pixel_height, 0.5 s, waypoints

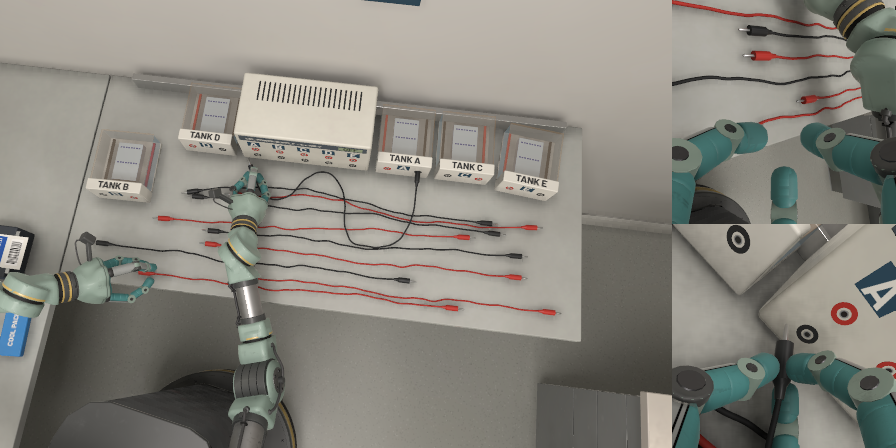R -207 1207 436, 3 40 91, 96 -27 9, 9, tips 0 -12 146, 9 5 146, -12 8 147. L -414 1112 179, 71 64 29, 60 -77 24, 26, tips 0 21 147, 18 -10 147, -18 -10 146. Base. Camera 1242, 0 97 25, 100 0 0

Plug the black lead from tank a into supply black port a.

R291174170501500500491t500507497i490495495m510493495 L146271131500500500499t500500500i500500500m499499500 B500500500
